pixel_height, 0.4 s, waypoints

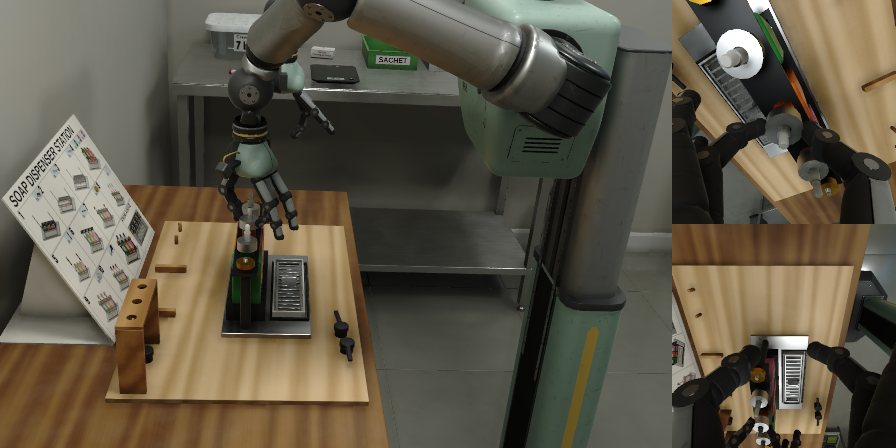R -85 512 1496, 0 100 0, 99 0 13, 42, tips 0 -31 145, 23 101 131, 0 29 146, -23 103 129. L -121 591 1251, 0 100 0, -87 0 50, 28, tips 0 24 144, 23 -79 145, 0 -22 146, -23 -80 144. Base. Camera 764, 3 43 90, 100 -6 0

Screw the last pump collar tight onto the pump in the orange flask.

R279130252500500500501t500500499i500502498m500500500r500499500 L248215174501511500502t500501500i500499500m500499500r500499500 B500500500
